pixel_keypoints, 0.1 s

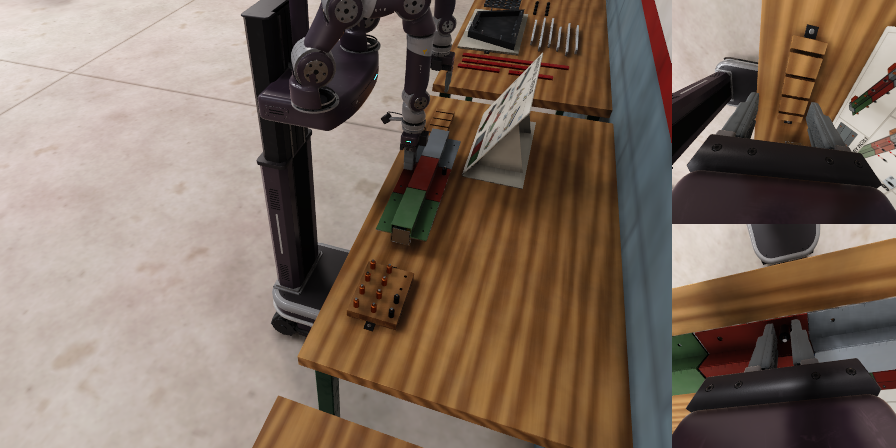R 229 -190 1505, 3 73 68, 36 -64 68, 23. L 355 -490 1724, 2 73 68, 93 23 -27, 68. Base. Camera 1855, -2 -73 -68

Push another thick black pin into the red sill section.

R576345485572402486575391486 L602244500610296500586290500 B500500500
